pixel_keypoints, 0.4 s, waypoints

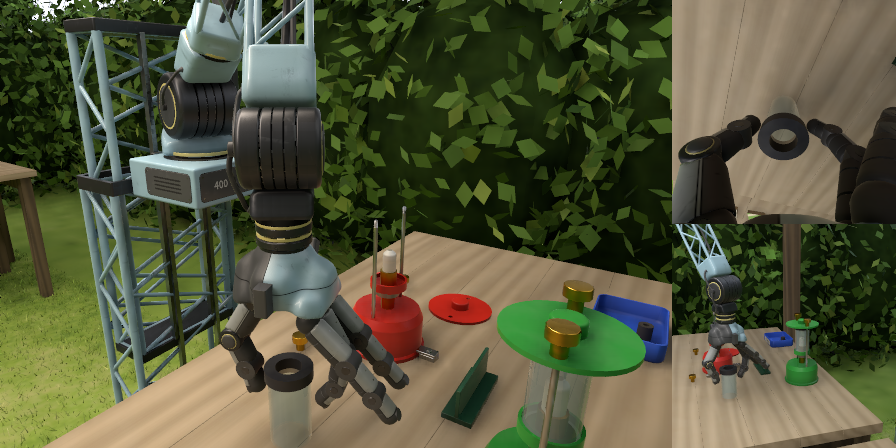R -54 188 557, 0 95 31, 95 9 -29, 63, tips 0 -44 176, 30 123 158, 0 42 178, -30 125 157. Camera 426, 0 -95 -31

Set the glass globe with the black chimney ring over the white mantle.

R451600501427727497480745504t500507500i500502499m500492500r500500500
